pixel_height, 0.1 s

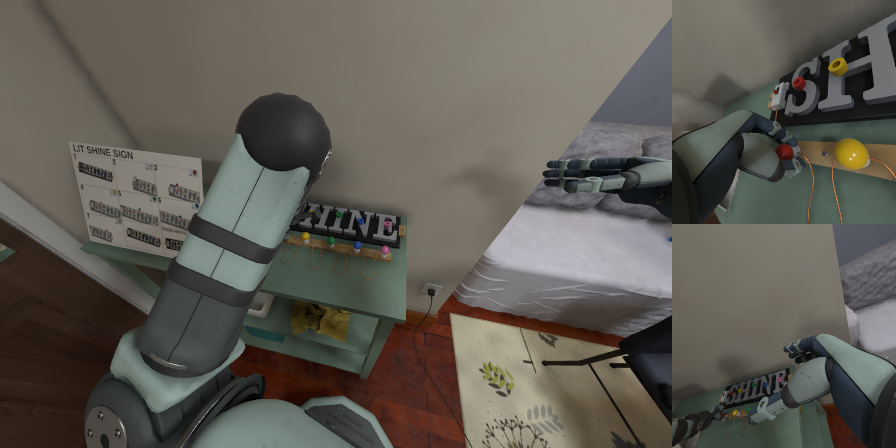R 304 172 253, -86 31 42, 50 26 83, 81, tips 13 -10 103, 18 89 104, 3 90 105, -11 90 102. L -164 521 459, -1 100 0, 55 0 -83, 21, tips 13 -20 104, 20 -48 106, 5 -60 105, -8 -34 56. Base. Camera 557, 0 72 69, 100 0 0

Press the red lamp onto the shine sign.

R563175385 L282232037500500500495t500496499i499503498m500502499r500500500 B500500500
